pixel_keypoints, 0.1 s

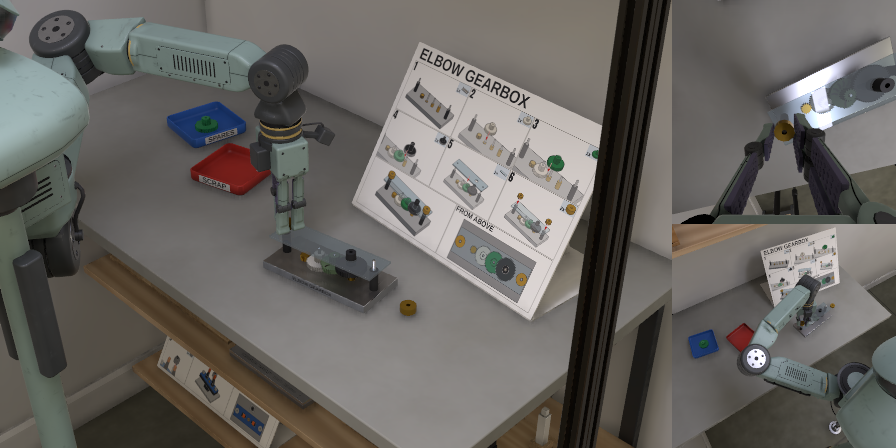R -80 -13 1645, 1 83 55, 45 49 -75, 24. Base. Camera 981, -2 -83 -55

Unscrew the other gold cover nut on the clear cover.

R445387500440481495457491505 B500500500
